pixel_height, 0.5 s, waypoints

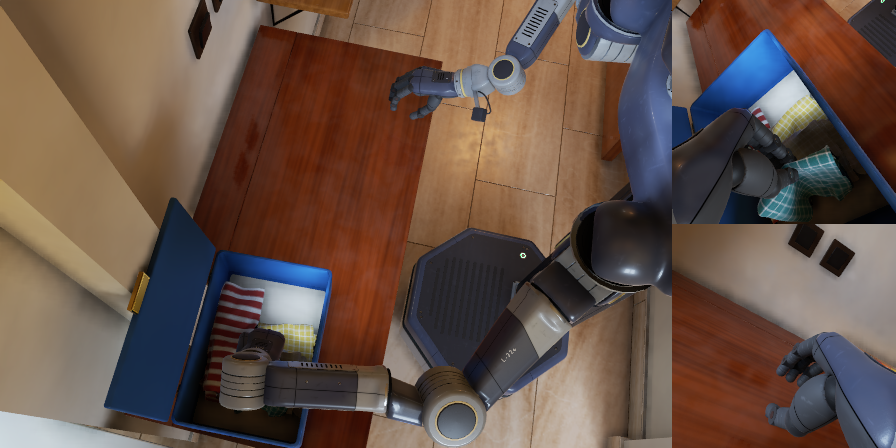R 178 1141 738, -43 90 -6, -87 -40 28, 35, tips 15 22 124, 21 71 125, 4 72 125, -13 72 122, -28 74 109. L -100 1097 154, -9 96 -28, -16 -29 -94, 0, tips 15 -36 125, 21 -49 125, 4 -49 125, -13 -47 122, -27 -49 110. Base. Camera 1233, 2 93 37, 100 -2 0

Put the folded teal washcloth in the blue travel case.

R404109092500500500499t500499500i500500500m500500500r500500500l500500500 L282338090489499502500t504465484i497518491m500507496r500500500 B500500500
